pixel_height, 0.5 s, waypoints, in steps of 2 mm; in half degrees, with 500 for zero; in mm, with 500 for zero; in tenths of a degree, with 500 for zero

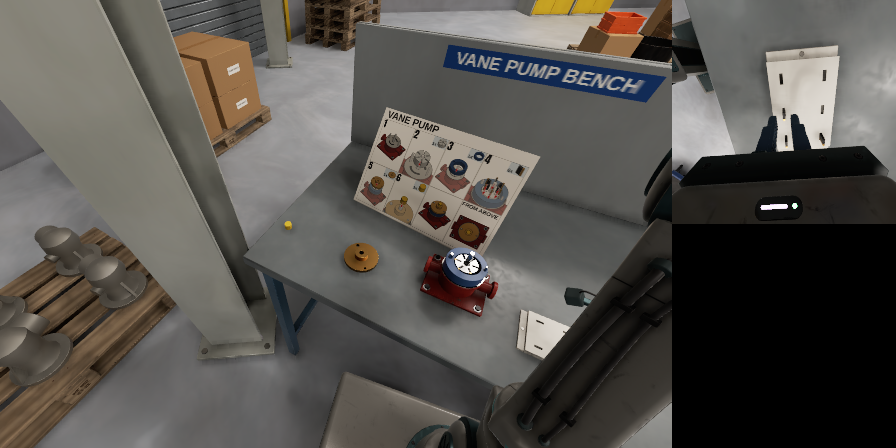R 490 600 200, 0 100 0, 47 0 88, 19. Base. Camera 1515, 0 74 68, 100 0 0

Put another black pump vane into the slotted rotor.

R573355448500501500481 B500500500
